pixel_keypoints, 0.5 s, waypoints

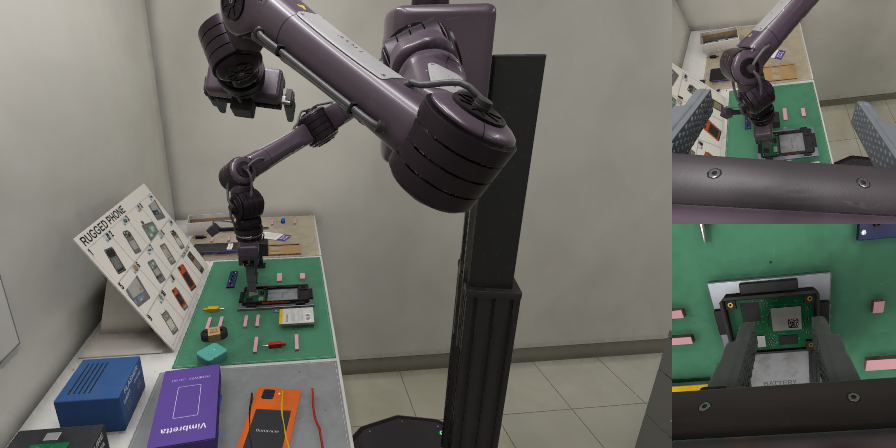R -214 148 1109, 0 94 34, -10 -34 93, 42. L -140 -201 764, -2 12 99, 99 13 1, 110. Base. Camera 562, 0 -94 -34

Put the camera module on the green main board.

R412503491414578491416562491 L407282500456336500384321500
